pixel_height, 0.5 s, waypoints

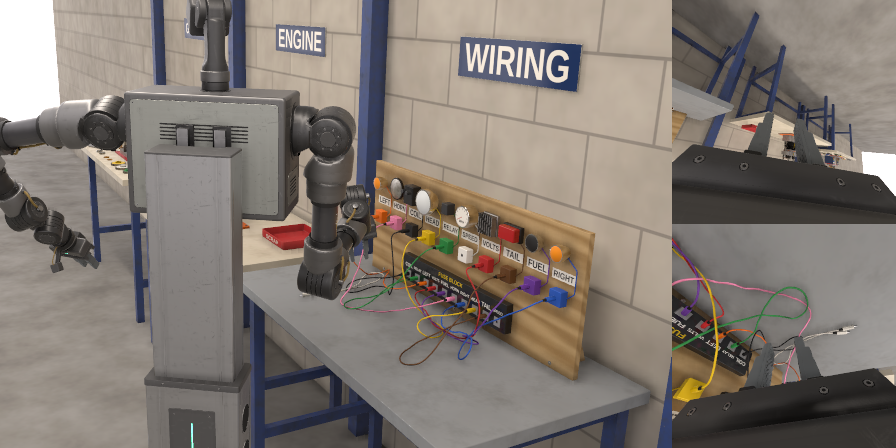R 85 687 2096, 13 92 37, -98 19 -12, 30. L -703 727 2089, 27 71 66, -93 0 38, 30. Base. Camera 865, 1 27 96, 100 -3 0

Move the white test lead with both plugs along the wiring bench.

R337256152487431495500 L088262137
